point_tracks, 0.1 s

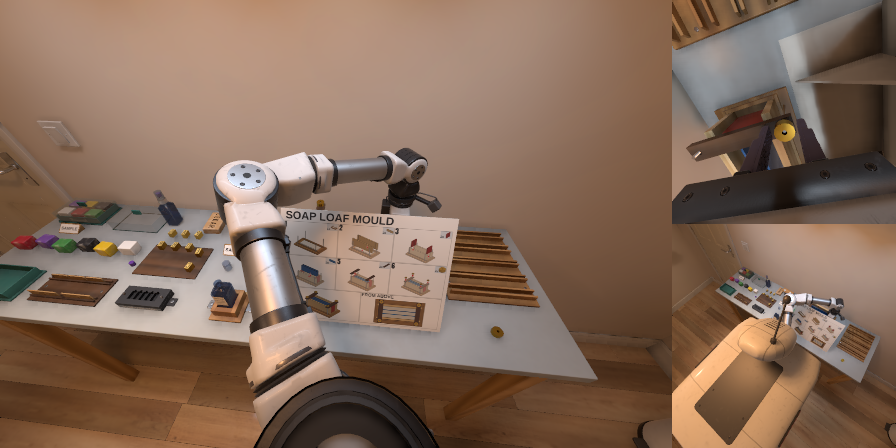R 167 30 695, 0 74 68, -18 67 -72, 35. Base. Camera 1487, 0 -73 -68
0: (399.2, 200.5, 0.613)
1: (391.7, 226.6, 0.715)
2: (391.6, 239.7, 0.675)
base: (0.000, 0.000, 0.000)

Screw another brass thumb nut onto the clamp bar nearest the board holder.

0: (399.1, 200.7, 0.613)
1: (391.6, 230.8, 0.702)
2: (391.6, 235.6, 0.687)
